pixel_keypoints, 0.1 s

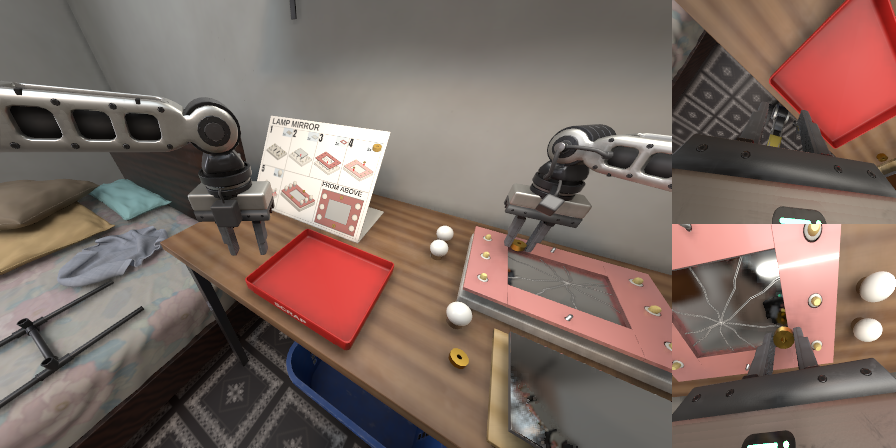R 399 41 488, 0 81 58, -88 -28 39, 27. L -161 42 412, 0 81 58, 100 -2 3, 42. Base. Head 6 36. Camera 1175, 0 -81 -58

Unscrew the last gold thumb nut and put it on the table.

R685455488668533493649525487 L395445500 B500500500
